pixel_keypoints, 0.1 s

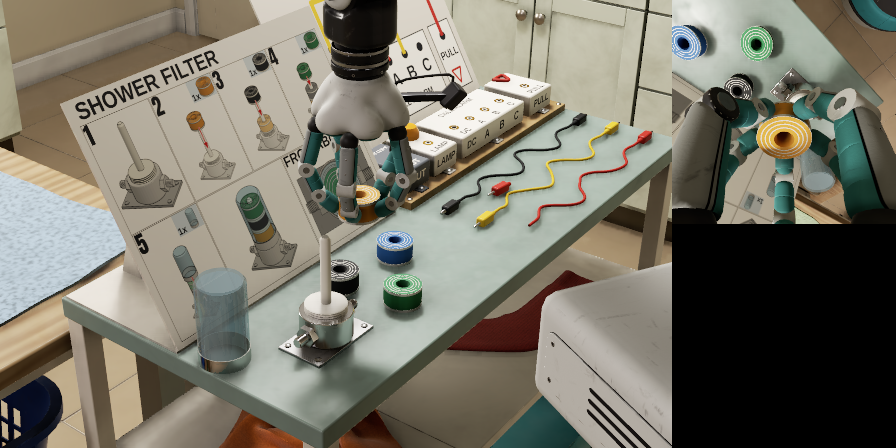R 26 -28 1218, 1 87 49, -78 32 -55, 39, tips 0 -26 146, 26 -9 146, 16 23 146, -16 23 146, -26 -9 146. Camera 730, -1 -87 -49

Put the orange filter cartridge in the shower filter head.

R497303476514450474482469480t500516492i478507488m487480488r515479487l522508488
